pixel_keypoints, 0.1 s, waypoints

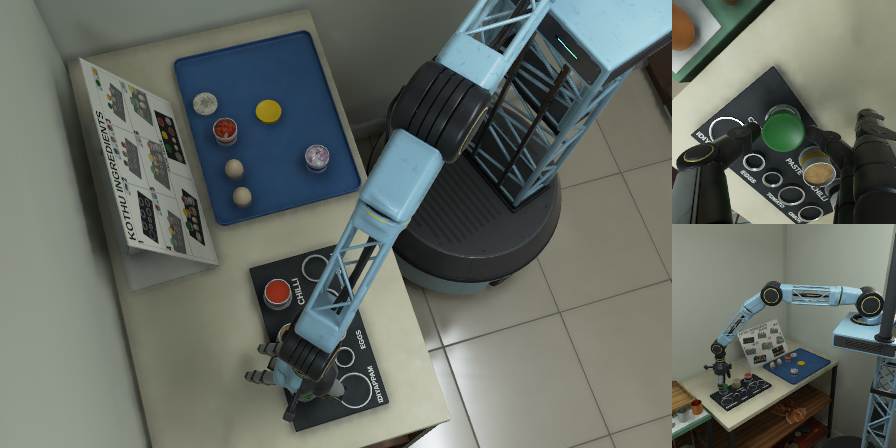R -63 315 1622, -7 38 92, -92 -38 9, 60, tips 0 -43 176, 30 103 173, 0 40 178, -30 103 174. Camera 1702, 6 -36 -93

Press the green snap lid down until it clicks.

R471714500488747499449722500t500496501i500502499m500503501r500502499
